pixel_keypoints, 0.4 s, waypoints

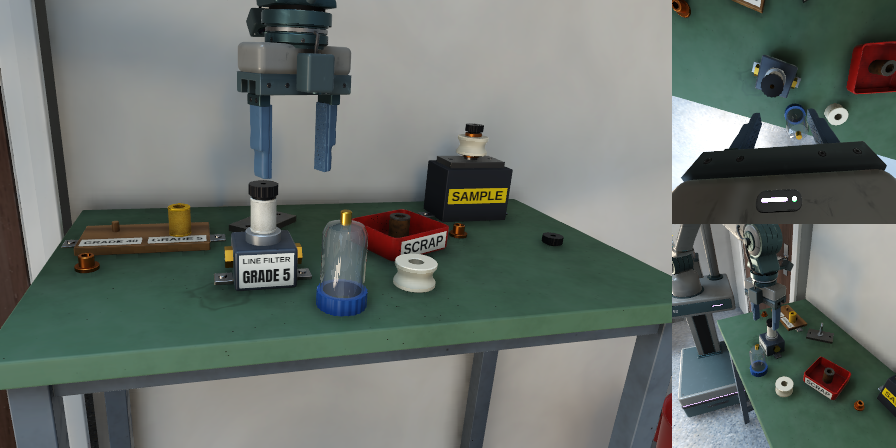R -45 -66 561, -4 95 31, 79 -16 60, 66. Camera 266, 5 -95 -32

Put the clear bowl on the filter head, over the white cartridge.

R505242450497441412501411491
